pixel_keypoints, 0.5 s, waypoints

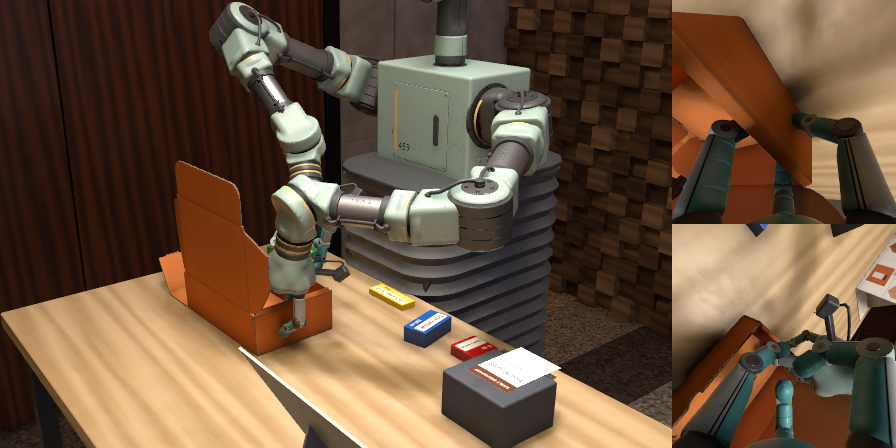R -36 70 1366, 12 95 -30, -55 -19 -82, 10, tips 0 0 147, 17 9 108, -16 10 108. L -99 172 1341, -19 86 48, 59 49 -64, 14, tips 0 18 144, 12 -10 142, -9 -7 142. Base. Camera 657, -1 -94 -34

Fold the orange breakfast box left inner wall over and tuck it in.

R470471490478572496473567490t500500500i500501500m500500500 L453564501445655505438645498t499494498i498502500m502510496 B500500500
